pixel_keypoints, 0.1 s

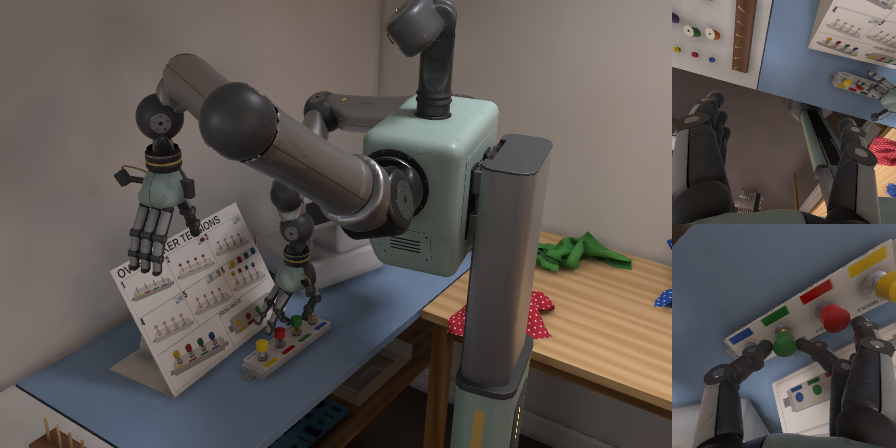R -92 217 1810, -2 90 43, -88 19 -44, 26, tips 0 -23 145, 23 81 144, 0 21 146, -23 87 141. L -288 38 1349, -1 90 43, 40 -39 83, 126, tips 0 76 145, 23 -74 147, 0 -74 147, -23 -74 147. Base. Camera 1047, 2 -90 -43

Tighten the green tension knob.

R460570500467629505453644494t500497500i500501499m500502500r500499501 L330436500
